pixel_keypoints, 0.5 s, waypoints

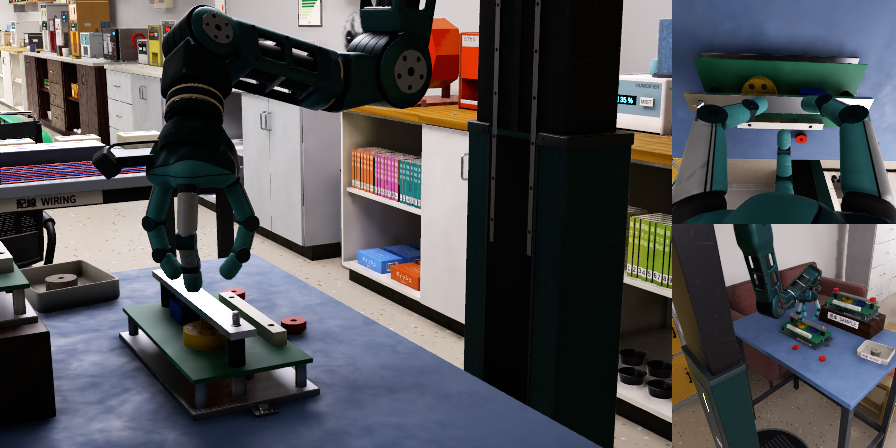R -145 48 985, 1 98 21, 2 -21 98, 47, tips 0 -31 152, 28 16 152, -28 16 152. Base. Camera 1202, -1 -98 -21

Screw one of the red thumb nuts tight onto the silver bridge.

R436419586441583594435566573t500504500i494497499m506497499 B500500500
